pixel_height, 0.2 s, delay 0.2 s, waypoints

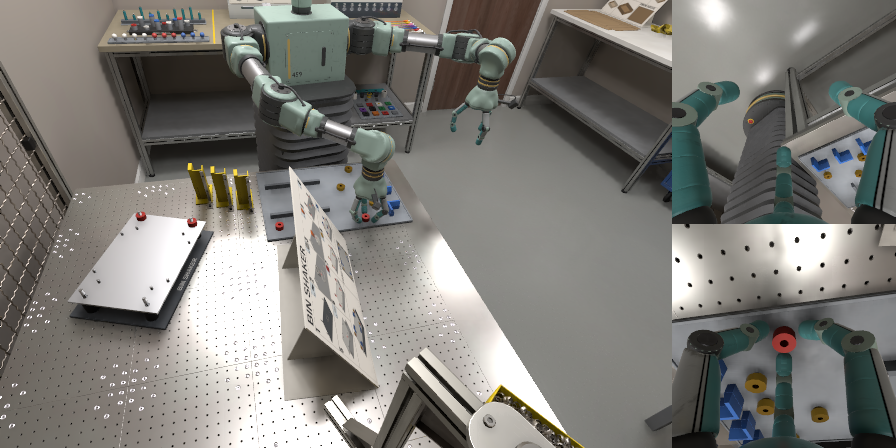R 134 743 822, 0 100 -1, -92 0 40, 33, tips 0 -25 146, 21 12 146, -21 12 146. L 476 589 1081, 1 100 0, 16 0 -99, 94, tips 0 55 146, 47 -27 147, -47 -27 147. Base. Camera 767, 4 69 72, 100 -6 0

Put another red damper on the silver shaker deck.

R365215024501500500489t500507500i495497500m504497500 L470131178500501500499i500500500m500500499 B500500500
